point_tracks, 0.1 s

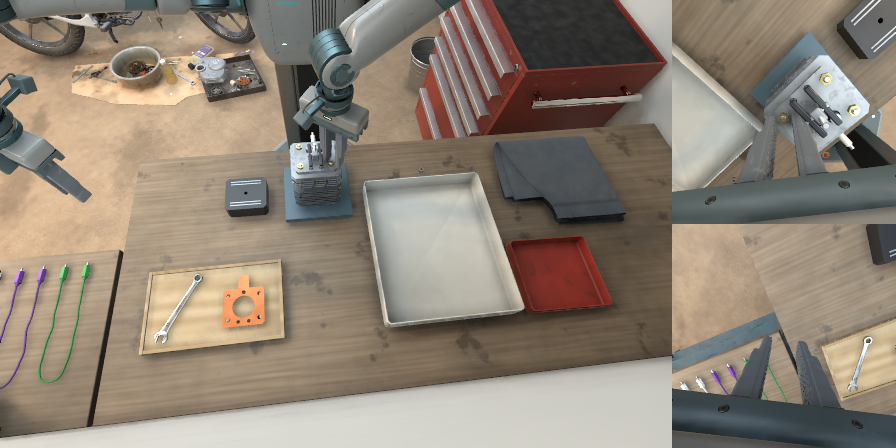R -526 -67 673, -2 44 90, 91 38 -16, 33. L -6 -151 773, -2 44 90, -87 -45 21, 21. Base. Camera 813, 2 -44 -90
0: (24.3, 152.3, 0.565)
1: (62.6, 185.0, 0.677)
2: (83.3, 194.6, 0.669)
10: (332.8, 120.4, 0.665)
11: (324.6, 154.0, 0.777)
12: (340.0, 161.3, 0.769)
base: (0.000, 0.000, 0.000)

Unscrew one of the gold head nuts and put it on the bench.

0: (24.6, 152.4, 0.565)
1: (62.7, 185.1, 0.677)
2: (83.4, 194.8, 0.669)
10: (334.5, 121.9, 0.664)
11: (329.5, 151.6, 0.780)
12: (338.1, 166.7, 0.762)
